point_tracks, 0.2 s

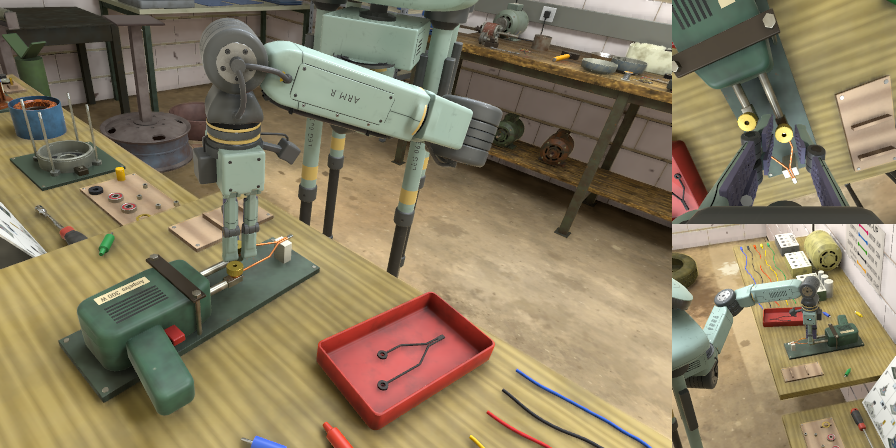R -139 21 624, -11 84 53, -46 -52 72, 26. Camera 1336, 11 -84 -53
0: (233.5, 159.3, 0.561)
1: (239.6, 247.7, 0.608)
2: (229.8, 229.6, 0.641)

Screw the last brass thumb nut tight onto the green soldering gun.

0: (233.5, 158.9, 0.560)
1: (243.3, 246.4, 0.610)
2: (226.2, 230.2, 0.638)
